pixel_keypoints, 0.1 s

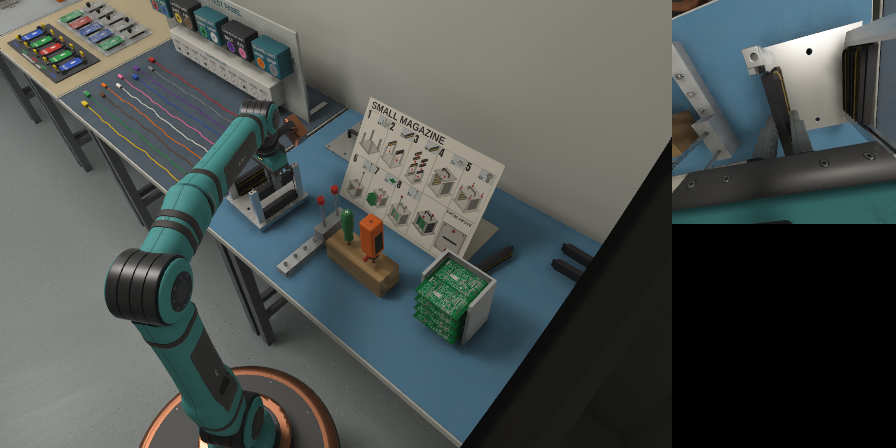R -168 -113 1464, 8 65 76, -66 -53 53, 17. Base. Camera 1142, -8 -65 -76

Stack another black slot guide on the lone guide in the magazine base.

R433403519443453521438447515 B500500500
